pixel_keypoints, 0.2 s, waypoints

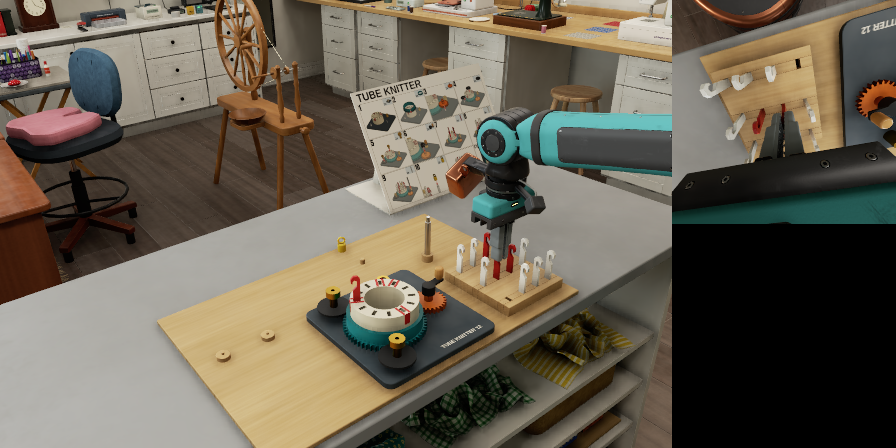R 300 52 1135, 5 89 46, -82 30 -48, 4. Camera 674, -5 -88 -46

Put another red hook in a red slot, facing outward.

R670388465668481466661485468
